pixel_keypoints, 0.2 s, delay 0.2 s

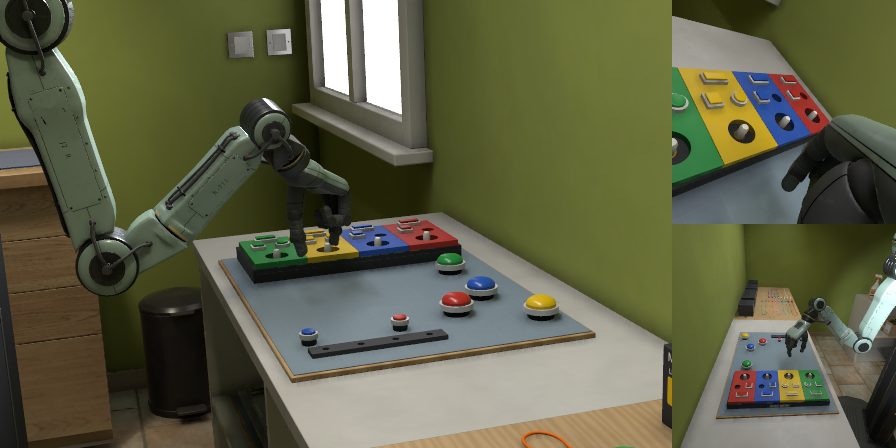R -32 31 1874, 5 97 24, 70 -21 69, 39, tips 19 16 149, 20 95 150, 8 53 89, -13 48 79. Base. Camera 572, -5 -97 -24

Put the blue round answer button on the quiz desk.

R475443447465551451492543444t500500500i500500500m500500500r500500500 B500500500
